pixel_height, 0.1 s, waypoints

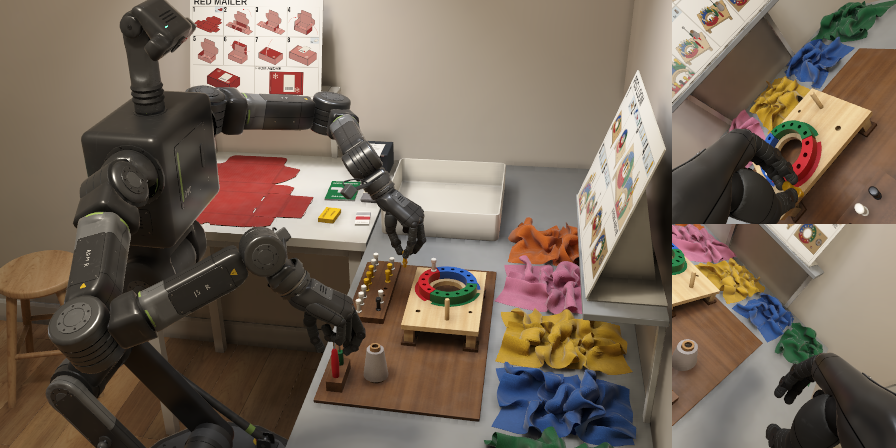R -43 829 1150, 0 100 0, 100 0 -5, 30, tips 15 24 124, 23 69 126, 6 69 125, -10 40 66, -21 39 59. L 110 898 1591, 1 100 0, -87 1 49, 3, tips 15 -37 124, 24 -54 125, 6 -56 125, -10 -40 61, -21 -40 55. Base. Camera 1039, -2 46 89, 100 5 0

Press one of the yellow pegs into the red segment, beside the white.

R333344210501499500499t500500500m500499500r500500500l499500500 L423246151500499501497t501487496i498507497m500508496r500500497l500500498 B500501500
